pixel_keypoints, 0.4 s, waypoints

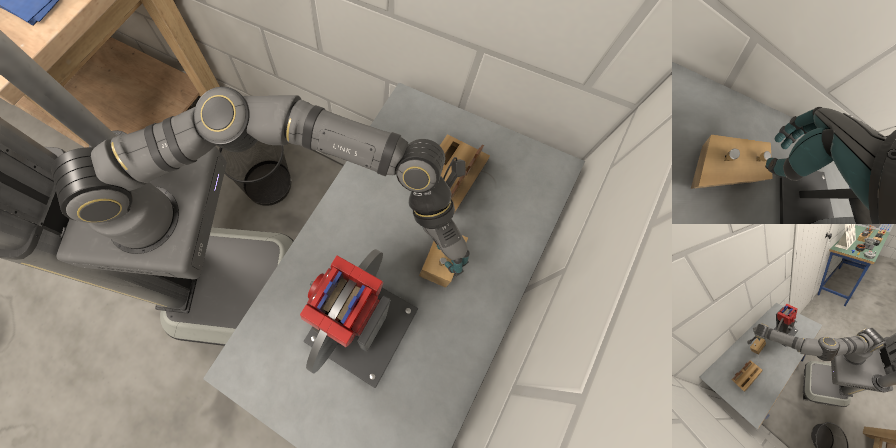R 206 56 737, 9 34 94, 47 81 -34, 23, tips 13 21 104, 20 58 105, 6 57 105. Base. Camera 846, -9 -34 -94

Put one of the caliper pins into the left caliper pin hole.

R617523547600538539612566539t500500500i500500500m500500500 B500500500
